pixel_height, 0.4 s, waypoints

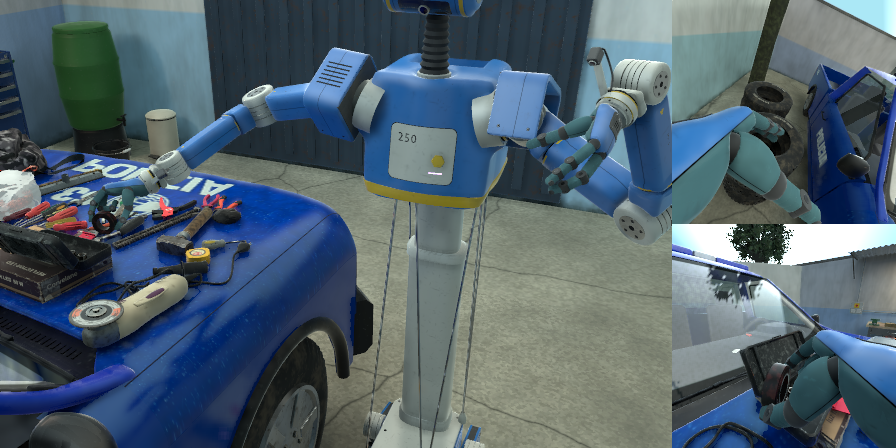R -588 702 1430, -29 68 -67, -95 -29 12, 34, tips 15 12 124, 15 79 125, 6 45 63. L 330 366 951, -86 51 7, -3 -19 98, 96, tips 15 12 123, 21 -106 124, 4 -106 125. Base. Camera 924, 0 45 89, 100 1 0

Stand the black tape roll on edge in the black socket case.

R081215196486532469485t501517498i501484497m500500500 L542161557t500500500 B500500500
